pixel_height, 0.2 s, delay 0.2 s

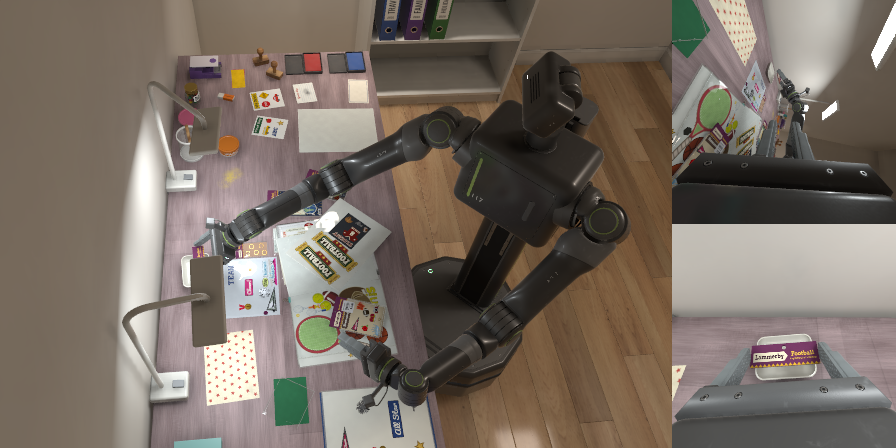R -319 1518 894, -73 67 -16, -21 0 98, 96. L 93 1387 591, -75 20 63, -18 -98 11, 20. Camera 1596, 4 83 56, 100 -5 0

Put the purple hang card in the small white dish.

R198260066500500500497 L343340209
